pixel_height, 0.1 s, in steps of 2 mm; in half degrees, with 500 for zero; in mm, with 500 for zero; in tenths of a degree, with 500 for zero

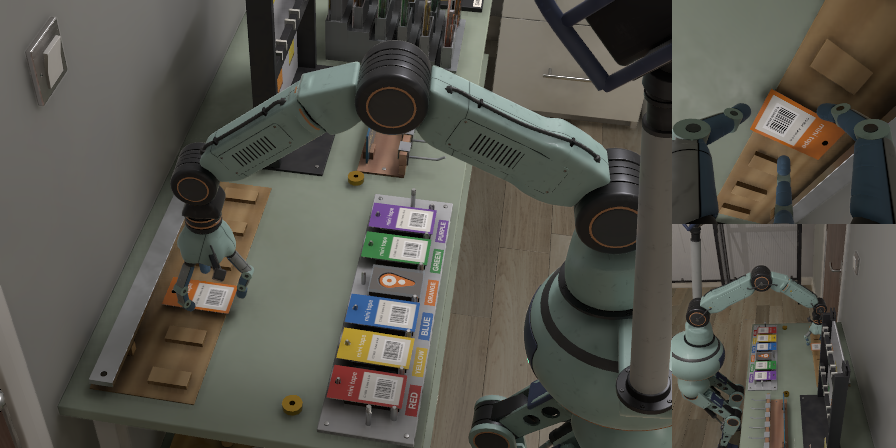R -215 1282 1211, 0 100 0, -98 0 19, 84, tips 0 -50 147, 43 25 147, -43 25 147. Base. Camera 2121, 0 68 73, 100 0 0

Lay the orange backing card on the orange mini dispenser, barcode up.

R212289415500500501501i501500500m500500500 B500500500
